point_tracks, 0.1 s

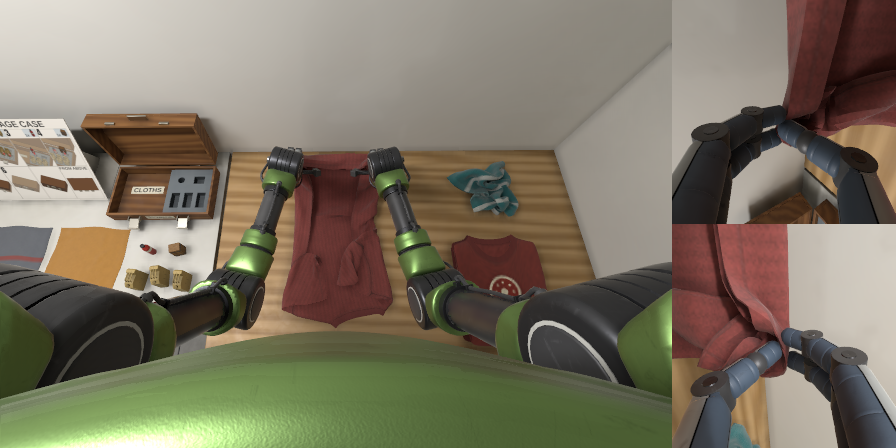R 128 -210 980, 0 -54 84, -9 -84 -54, 0, tips 0 -10 146, 12 6 148, -12 7 147. L -129 -211 980, 0 -54 84, -9 84 54, 0, tips 0 4 141, 12 -7 144, -12 -8 145. Base. Head 0 68. Camera 1021, 0 -37 -93
0: (379.2, 172.7, 0.879)
1: (374.7, 160.5, 0.986)
2: (374.6, 154.6, 0.975)
3: (0.000, -0.010, 0.146)
4: (0.012, 0.006, 0.148)
5: (-0.012, 0.007, 0.147)
10: (290.3, 172.5, 0.879)
11: (294.9, 160.3, 0.985)
12: (295.1, 154.4, 0.974)
13: (0.000, 0.004, 0.141)
14: (0.012, -0.007, 0.144)
15: (-0.012, -0.008, 0.145)
base: (0.000, 0.000, 0.000)
head: (-0.002, 1.185)

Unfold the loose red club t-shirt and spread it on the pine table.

0: (378.9, 173.9, 0.883)
1: (374.5, 161.6, 0.990)
2: (374.4, 155.8, 0.979)
3: (0.000, 0.023, 0.126)
4: (0.012, -0.020, 0.133)
5: (-0.012, -0.017, 0.134)
10: (290.5, 173.7, 0.883)
11: (295.1, 161.4, 0.989)
12: (295.2, 155.6, 0.978)
13: (0.000, -0.014, 0.131)
14: (0.012, 0.010, 0.135)
15: (-0.012, 0.009, 0.136)
